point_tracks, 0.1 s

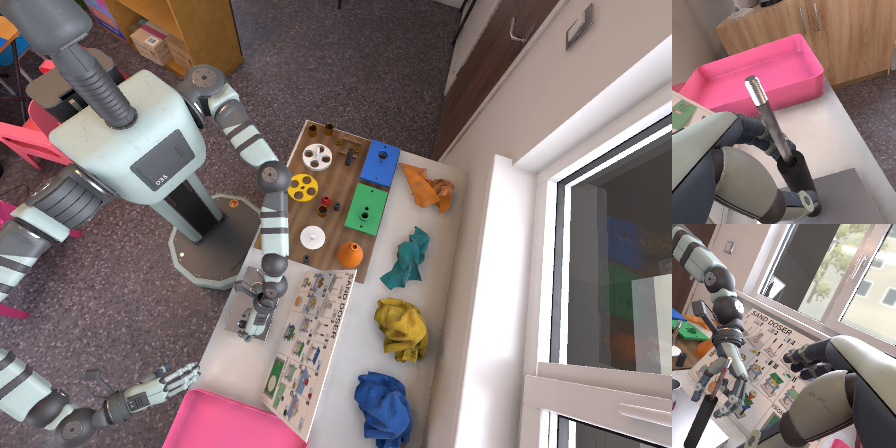R -385 350 745, 35 -22 91, 90 -19 -39, 81, tips 13 -10 103, 18 89 104, 3 90 105, -11 90 102. L -279 303 919, -58 27 77, 1 -94 33, 38, tips 12 -14 104, 20 -65 105, 5 -65 105, -8 -34 55. Base. Camera 1829, 10 -35 -93
0: (131.3, 402.4, 0.635)
1: (164.2, 365.6, 0.764)
2: (193.0, 365.4, 0.725)
3: (0.013, -0.010, 0.103)
4: (0.018, 0.089, 0.104)
5: (0.003, 0.090, 0.105)
6: (-0.011, 0.090, 0.102)
10: (258.2, 322.4, 0.827)
11: (243.8, 312.9, 0.928)
12: (241.7, 333.2, 0.909)
13: (0.012, -0.014, 0.104)
14: (0.020, -0.065, 0.105)
15: (0.005, -0.065, 0.105)
16: (-0.008, -0.034, 0.055)
base: (0.000, 0.000, 0.000)

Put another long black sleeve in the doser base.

0: (131.4, 402.3, 0.635)
1: (164.2, 365.5, 0.764)
2: (193.1, 365.3, 0.725)
10: (256.7, 322.1, 0.797)
11: (241.9, 312.4, 0.899)
12: (239.8, 333.3, 0.879)
13: (0.013, -0.014, 0.104)
